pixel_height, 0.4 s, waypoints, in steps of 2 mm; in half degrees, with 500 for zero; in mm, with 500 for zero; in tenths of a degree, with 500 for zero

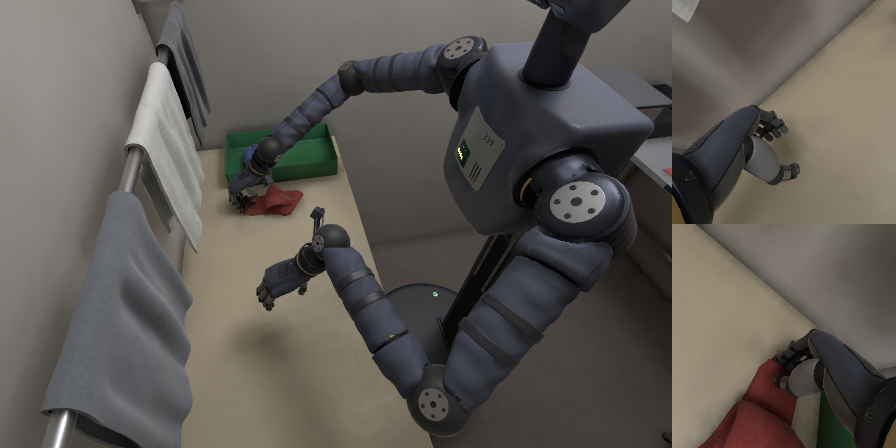R -285 819 771, 0 100 -1, -98 0 -20, 10, tips 15 35 124, 21 61 125, 4 59 125, -12 58 122, -28 60 109. L -114 722 405, 0 100 0, 99 0 11, 52, tips 15 -13 124, 21 -80 125, 4 -80 125, -13 -81 122, -27 -83 109. Base. Camera 1636, 0 76 65, 100 0 0

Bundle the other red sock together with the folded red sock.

R246205408500500500490t500507500i500493500m500492500r500491500l500492500 L285291457t500500500i500500500m500499500r500500500l500500500
